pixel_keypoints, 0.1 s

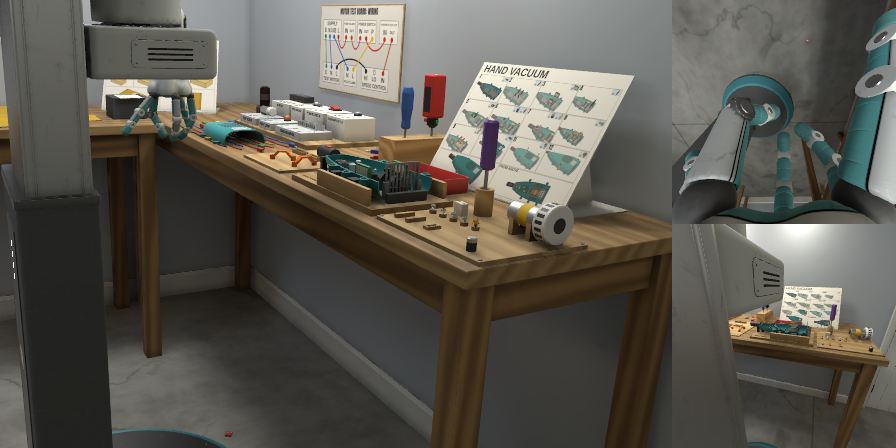R -393 -216 1662, -4 96 27, 90 15 -41, 28, tips 0 -22 146, 113 -36 129, 13 18 147, -13 18 147, -113 -36 129. Base. Camera 1179, 4 -96 -27

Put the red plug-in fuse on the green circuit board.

R334303504327376505346379503t500500500i499500500m500500500r500500500l500500500
